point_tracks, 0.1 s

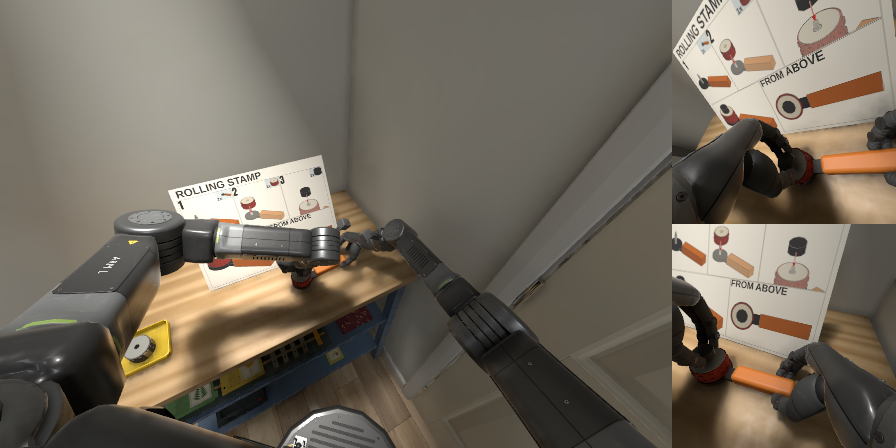R 11 113 788, -50 77 40, -47 -63 62, 23, tips 15 28 124, 23 66 125, 7 66 125, -11 43 56, -22 42 50. L -101 131 714, 0 70 72, 81 42 -41, 21, tips 16 -30 124, 24 -65 125, 6 -66 125, -10 -43 56, -22 -42 51. Base. Camera 660, 0 -70 -71
0: (359.0, 229.9, 0.740)
1: (341.9, 263.7, 0.775)
2: (335.4, 254.0, 0.801)
3: (0.015, 0.028, 0.124)
4: (0.023, 0.066, 0.125)
5: (0.007, 0.066, 0.125)
6: (-0.011, 0.043, 0.056)
7: (-0.022, 0.042, 0.050)
10: (294.9, 241.8, 0.628)
11: (305.1, 272.5, 0.705)
12: (294.4, 265.3, 0.722)
13: (0.016, -0.030, 0.124)
14: (0.024, -0.065, 0.125)
15: (0.006, -0.066, 0.125)
16: (-0.010, -0.043, 0.056)
17: (-0.022, -0.042, 0.051)
base: (0.000, 0.000, 0.000)

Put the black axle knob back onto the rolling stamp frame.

0: (358.9, 230.0, 0.740)
1: (340.6, 262.1, 0.780)
2: (336.4, 255.8, 0.797)
3: (0.018, 0.050, 0.117)
4: (0.022, 0.054, 0.122)
5: (0.006, 0.058, 0.122)
6: (-0.010, 0.043, 0.056)
10: (295.2, 243.1, 0.631)
11: (303.4, 272.2, 0.712)
12: (296.6, 267.7, 0.722)
13: (0.018, -0.046, 0.118)
14: (0.022, -0.055, 0.122)
15: (0.006, -0.058, 0.122)
17: (-0.021, -0.041, 0.052)
